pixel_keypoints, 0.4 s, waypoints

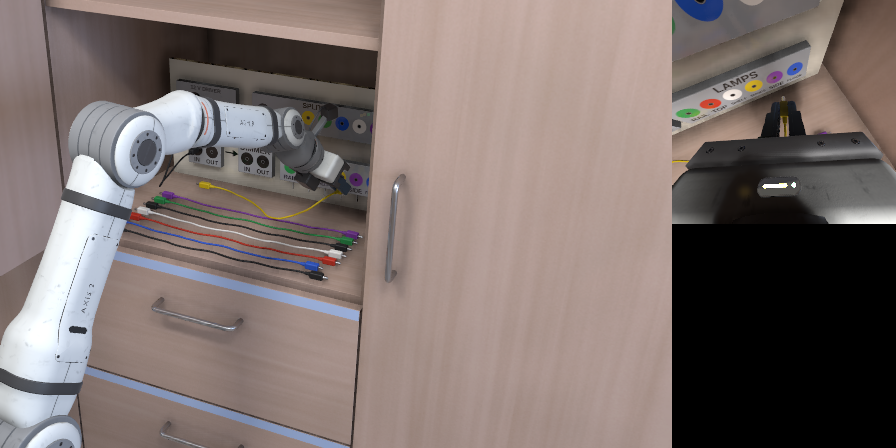R 8 -72 1496, 46 38 80, 74 32 -59, 11. Base. Camera 655, 5 -90 -43

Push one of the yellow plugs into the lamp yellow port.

R476399498489434503499438511 B500500500
